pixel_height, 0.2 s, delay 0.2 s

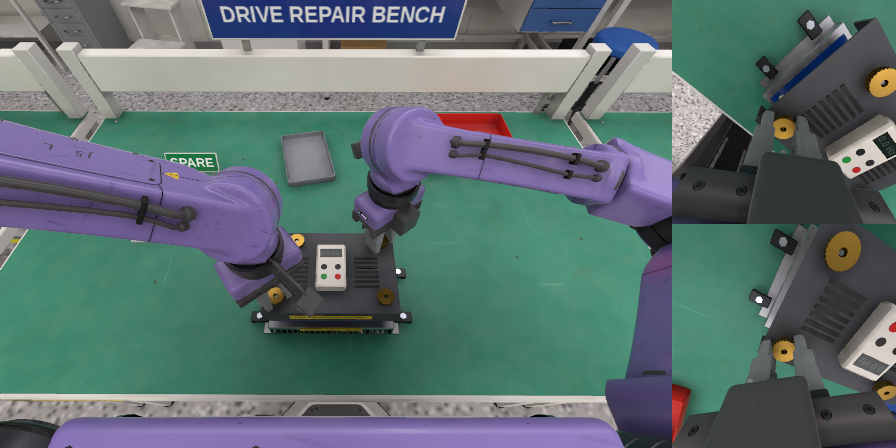R 76 443 273, 0 100 0, -80 0 -60, 23. L -94 442 173, 1 100 0, 80 0 60, 23. Base. Head 0 56. Camera 575, 0 83 57, 100 0 0

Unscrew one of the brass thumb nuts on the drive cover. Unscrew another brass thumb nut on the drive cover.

R380239132500595500511 L274294133500594500511 B500500500 E500500
